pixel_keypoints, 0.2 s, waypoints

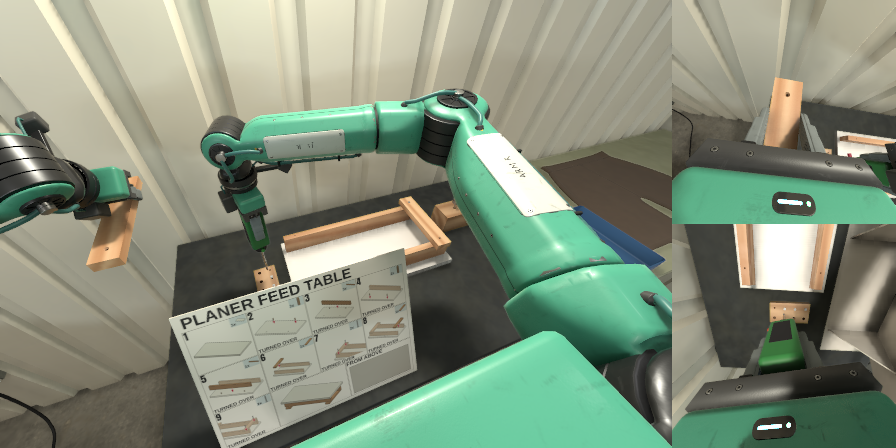R -183 9 599, 1 71 71, 55 59 -59, 42. L -412 -50 504, -24 2 97, 94 -24 24, 43. Base. Head -20 45. Camera 662, 0 -71 -70

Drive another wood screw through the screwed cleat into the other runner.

R409447516418499508426520519 L241444499301455497269464502 B500500500
